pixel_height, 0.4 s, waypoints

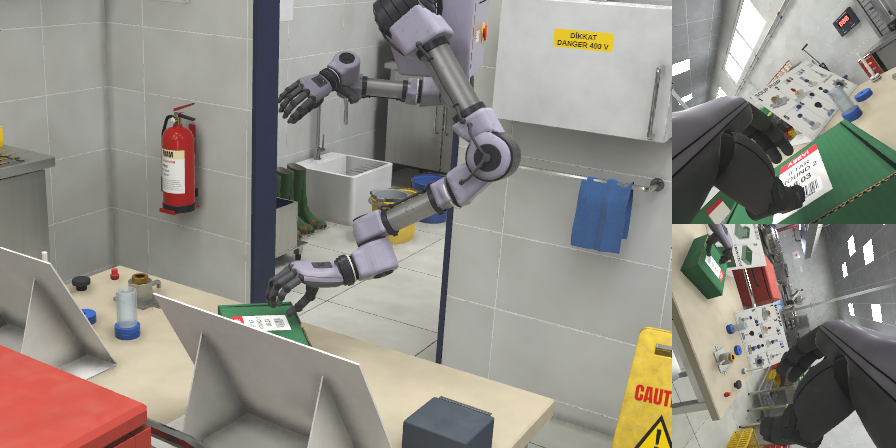R -98 475 2409, -67 74 -9, -19 -29 -94, 49, tips 15 15 124, 23 79 126, 5 79 125, -14 80 122, -35 80 109. L -86 743 1768, -57 81 -14, 79 59 17, 34, tips 15 -22 124, 23 -71 126, 5 -71 125, -13 -72 121, -33 -72 109. Base. Camera 857, 1 30 95, 100 -4 0

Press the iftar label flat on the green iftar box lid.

R292117382500500500499t500500500i500500500m500500500r500500500l500501500 L266308103501499500501t500500500i500500500m500500500r500501500l500500500 B500500500
